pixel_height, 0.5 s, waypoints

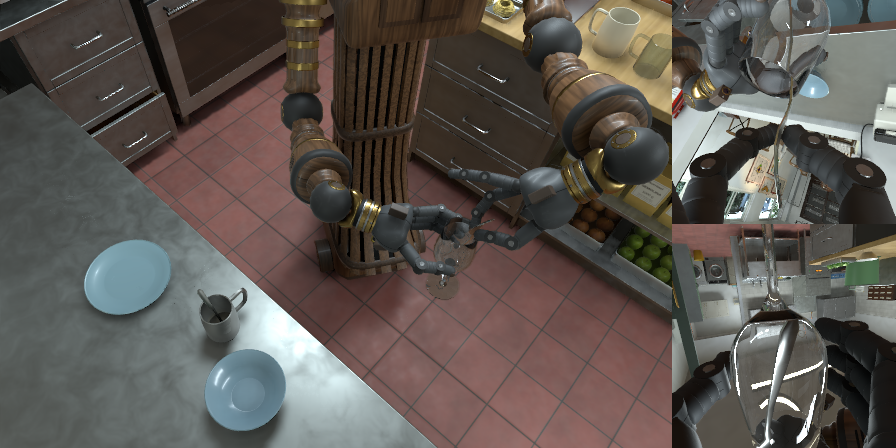R 215 782 485, 93 17 -32, 33 0 95, 64, tips 0 -44 145, 23 31 147, 0 37 147, -23 36 147. L 236 670 452, -71 70 -3, 34 30 -89, 0, tips 0 8 144, 23 -95 135, 0 -8 146, -23 -95 135. Camera 1041, 1 82 57, 100 -1 0

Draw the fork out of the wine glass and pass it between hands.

R450247259500500500485t500514499i500493499m500493499r500493499 L480228371500500500500t500480489i500513508m500531480r500513508
